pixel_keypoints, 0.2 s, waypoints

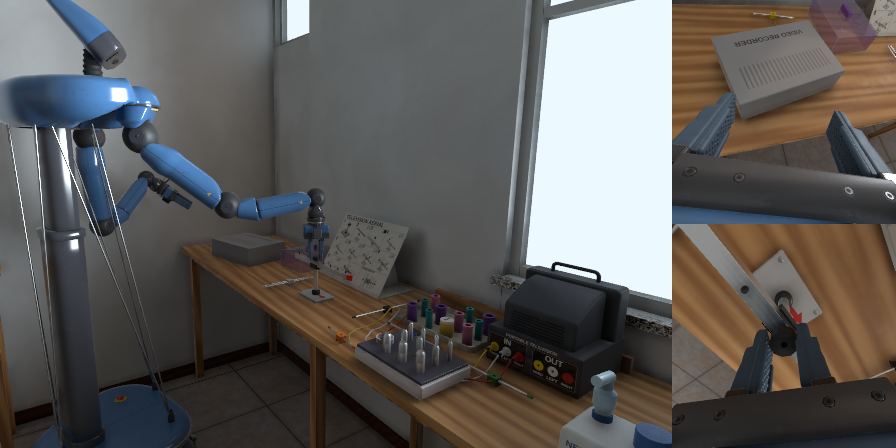R -76 123 1627, -1 98 18, 99 -3 17, 27. L -721 -95 2090, 78 53 32, 27 17 -95, 94. Base. Camera 578, 1 -98 -18

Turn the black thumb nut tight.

R479500500475547501484546499 L331449500 B500500500
